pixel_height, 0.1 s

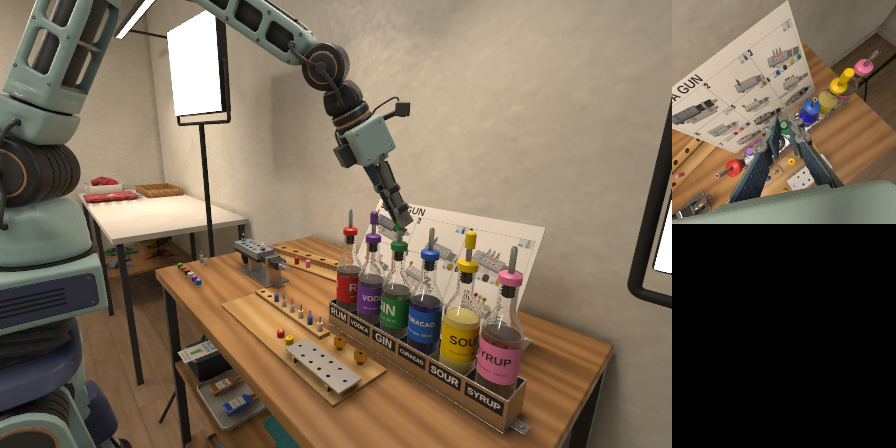R 119 129 602, 48 86 15, 30 0 -95, 14. Base. Camera 422, 0 24 97, 100 -1 0

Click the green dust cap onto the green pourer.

R398217286500500501486 B500500500
